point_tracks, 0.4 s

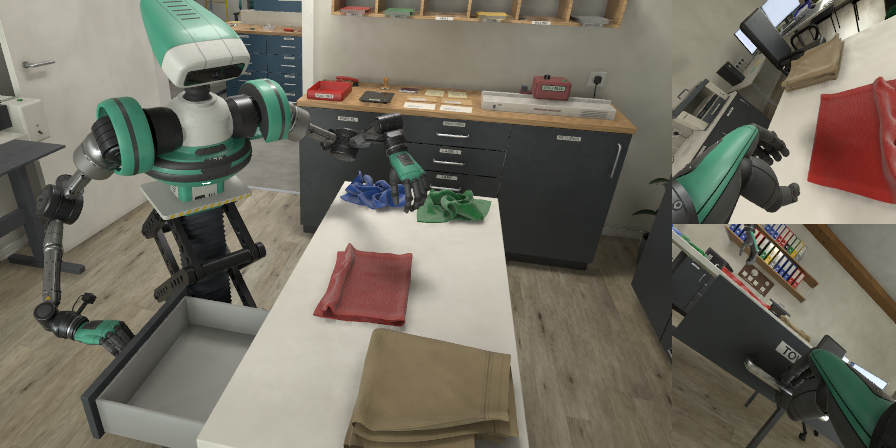R -492 317 1194, 61 76 22, 76 -47 -44, 0, tips 15 42 123, 21 53 125, 4 49 125, -12 55 122, -28 58 109. L 179 -53 1320, 1 90 43, -47 -38 80, 40, tips 15 -19 124, 21 -74 125, 4 -75 125, -12 -75 121, -27 -77 109. Base. Camera 1520, 2 -88 -47
0: (98.1, 317.7, 1.167)
1: (130.9, 354.6, 1.199)
2: (135.6, 351.7, 1.190)
3: (0.015, 0.042, 0.123)
4: (0.021, 0.053, 0.125)
5: (0.004, 0.049, 0.125)
6: (-0.012, 0.055, 0.122)
7: (-0.028, 0.058, 0.109)
10: (403.7, 160.5, 1.268)
11: (395.2, 199.3, 1.344)
12: (408.1, 207.1, 1.296)
13: (0.015, -0.019, 0.124)
14: (0.021, -0.074, 0.125)
15: (0.004, -0.075, 0.125)
16: (-0.012, -0.075, 0.121)
17: (-0.027, -0.077, 0.109)
base: (0.000, 0.000, 0.000)

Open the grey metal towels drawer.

0: (92.9, 315.8, 1.171)
1: (125.9, 352.6, 1.202)
2: (130.6, 349.7, 1.193)
3: (0.019, 0.069, 0.109)
4: (0.019, 0.035, 0.117)
5: (0.005, 0.041, 0.120)
6: (-0.011, 0.050, 0.120)
7: (-0.027, 0.055, 0.109)
10: (403.4, 160.1, 1.269)
11: (395.0, 199.0, 1.345)
12: (407.8, 206.6, 1.297)
14: (0.022, -0.073, 0.125)
